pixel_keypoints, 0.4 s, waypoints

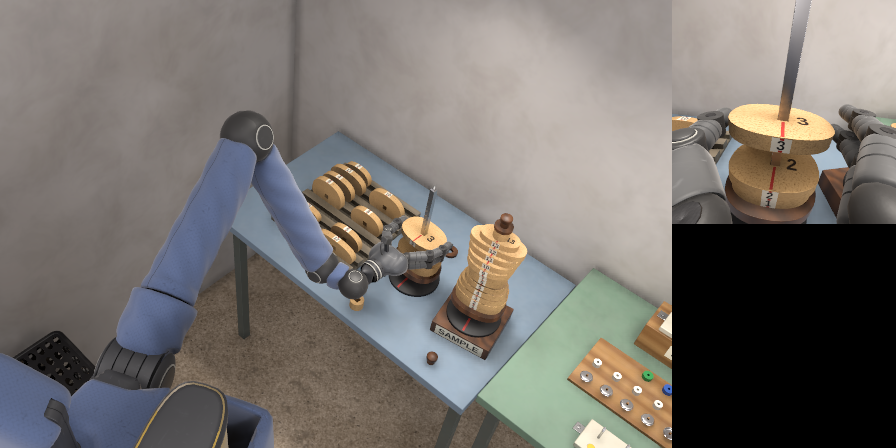R 236 31 1991, 73 -47 50, 68 50 -53, 133, tips 0 -78 176, 15 83 178, -15 72 179. Base. Camera 1645, 7 -68 -73

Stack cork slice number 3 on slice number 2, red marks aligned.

R552565523564516519600554523t500512502i500500500m500483502 B500500500
